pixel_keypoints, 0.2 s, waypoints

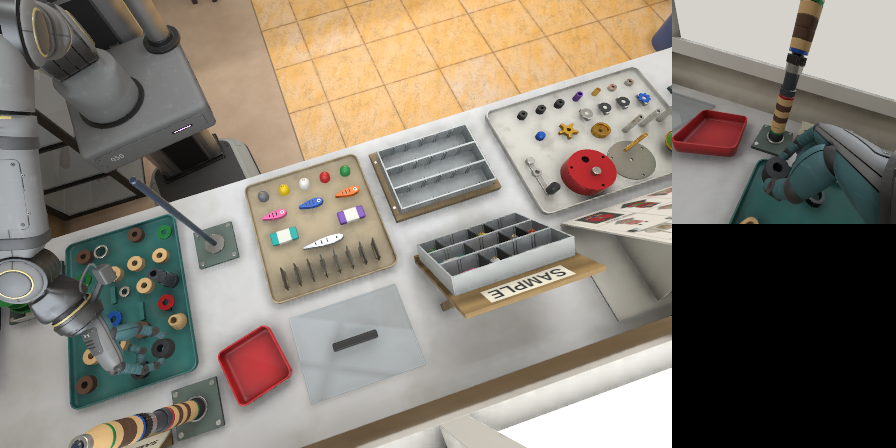R -294 207 578, 55 24 80, 13 92 -37, 14, tips 13 20 104, 13 58 105, 5 37 60. Base. Camera 1419, -6 -35 -93

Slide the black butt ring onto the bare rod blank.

R214663387308641409310660418t501516496i502486496m500500497
